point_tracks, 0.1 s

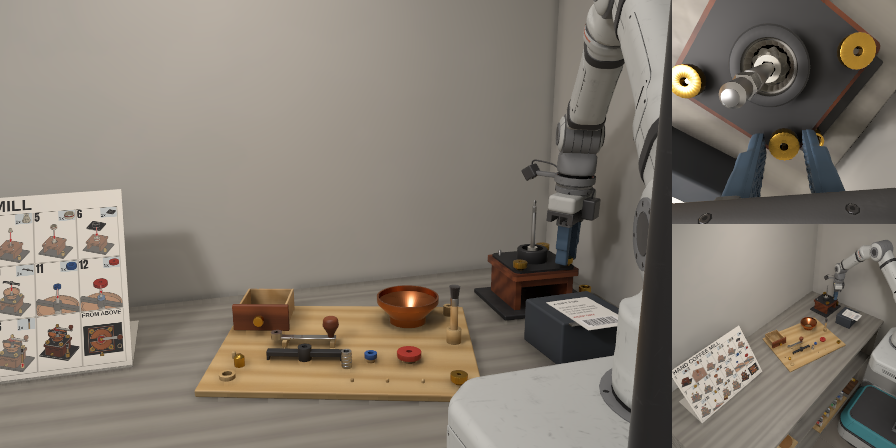R 425 57 1213, -1 96 29, 64 -22 74, 30. Base. Camera 488, -3 -97 -26
0: (572.4, 191.0, 1.179)
1: (560.0, 257.6, 1.194)
2: (570.3, 250.7, 1.232)
base: (0.000, 0.000, 0.000)

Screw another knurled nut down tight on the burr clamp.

0: (572.5, 191.0, 1.178)
1: (562.5, 258.1, 1.192)
2: (568.0, 250.3, 1.234)
